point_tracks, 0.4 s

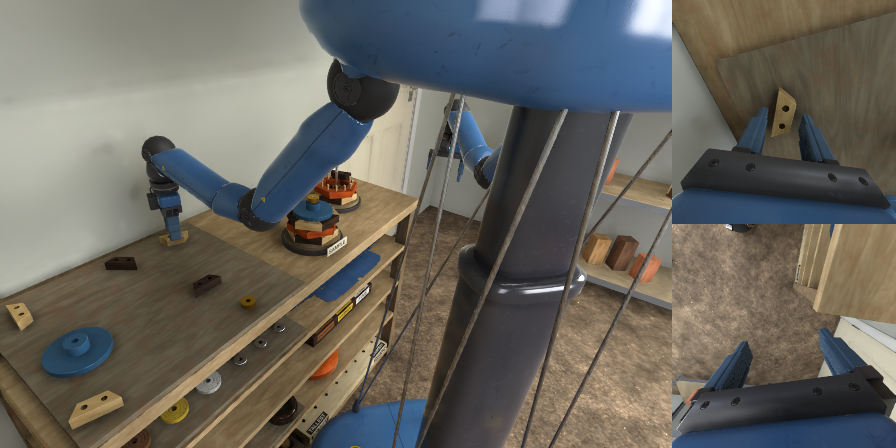R 378 -171 1378, -5 87 50, -96 -18 22, 94. L -440 18 1061, -5 87 49, 51 45 -73, 45. Base. Camera 613, 5 -87 -49
0: (449.3, 141.1, 1.319)
1: (459.2, 176.8, 1.366)
2: (426.2, 171.8, 1.390)
10: (165.1, 189.3, 1.002)
11: (174.8, 235.4, 1.037)
12: (169.8, 224.3, 1.085)
base: (0.000, 0.000, 0.000)

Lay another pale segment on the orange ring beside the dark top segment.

0: (449.2, 141.1, 1.319)
1: (459.2, 176.8, 1.366)
2: (426.1, 171.8, 1.391)
10: (166.8, 197.0, 1.014)
11: (176.4, 242.3, 1.049)
12: (171.4, 231.2, 1.097)
